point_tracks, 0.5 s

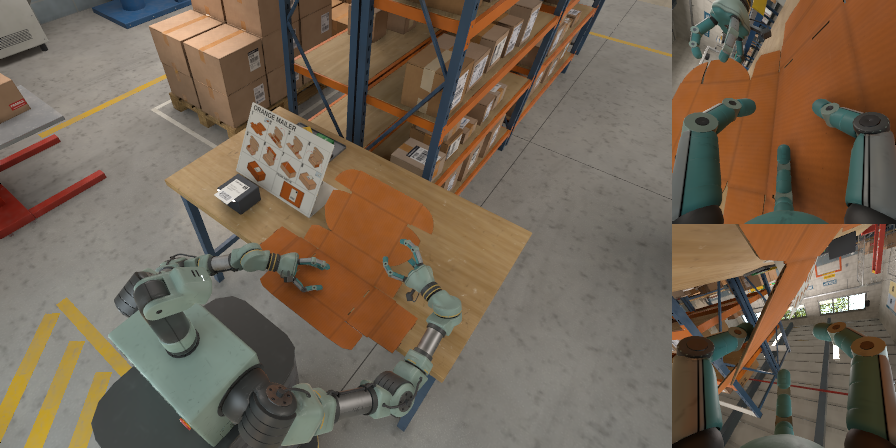R 200 92 1260, -51 -67 54, -58 -20 -79, 74, tips 0 -45 147, 39 23 146, -39 22 146. L -48 167 1320, 95 25 20, -21 96 -18, 72, tips 0 45 147, 39 -22 147, -37 -22 146. Base. Camera 1952, 1 -64 -76
0: (420.9, 279.6, 1.195)
1: (403.9, 253.7, 1.297)
2: (390.6, 249.4, 1.223)
3: (0.000, -0.045, 0.147)
4: (0.039, 0.023, 0.146)
5: (-0.039, 0.022, 0.146)
10: (285.9, 264.5, 1.296)
11: (317.6, 286.2, 1.312)
12: (323.7, 259.2, 1.329)
13: (0.000, 0.045, 0.147)
14: (0.039, -0.022, 0.147)
15: (-0.037, -0.022, 0.146)
base: (0.000, 0.000, 0.000)

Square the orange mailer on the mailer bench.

0: (419.1, 285.2, 1.172)
1: (397.0, 257.4, 1.263)
2: (380.9, 264.2, 1.195)
3: (0.000, -0.041, 0.146)
10: (286.0, 265.5, 1.300)
11: (317.4, 288.1, 1.315)
12: (323.9, 259.2, 1.334)
13: (0.000, 0.048, 0.147)
15: (-0.047, -0.020, 0.146)
